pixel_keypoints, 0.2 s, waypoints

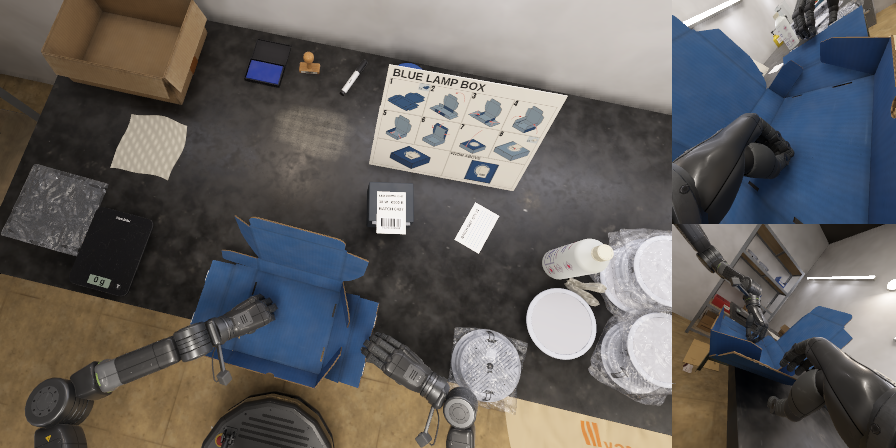R 94 317 986, -52 -16 84, -64 -57 -51, 50, tips 15 14 124, 21 79 125, 4 79 125, -13 80 122, -27 81 109. L -177 244 1069, 21 11 97, -87 48 13, 0, tips 13 -48 122, 22 -51 126, 4 -50 124, -13 -51 121, -28 -52 109. Base. Camera 1113, 0 -23 -97

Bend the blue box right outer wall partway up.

R569727514546701514528682511t500500500m500500500l500500500 L415645510428641509436634509t503487494i498512495m501505498 B500500500
